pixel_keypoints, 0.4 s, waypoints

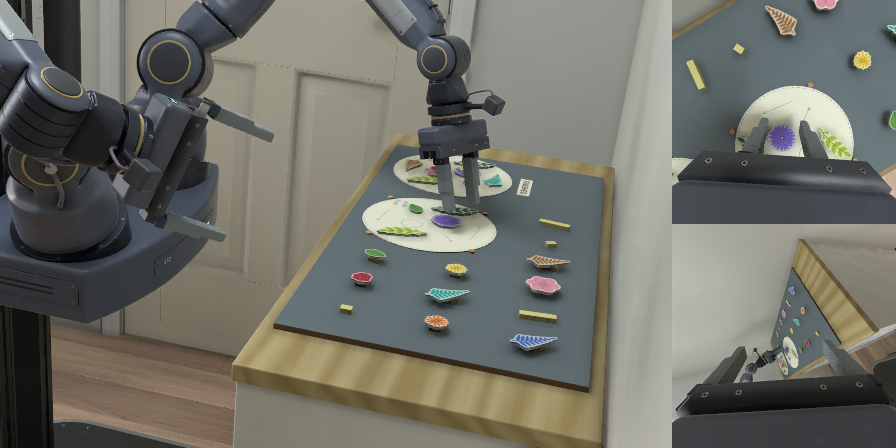R -107 -44 1109, 76 28 58, -44 88 16, 110. L 198 -38 1632, 14 98 14, -77 19 -61, 44. Base. Camera 653, 8 -92 -39

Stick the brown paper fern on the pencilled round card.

R303385500426358500375518500 L658377442670501445680480457 B500500500
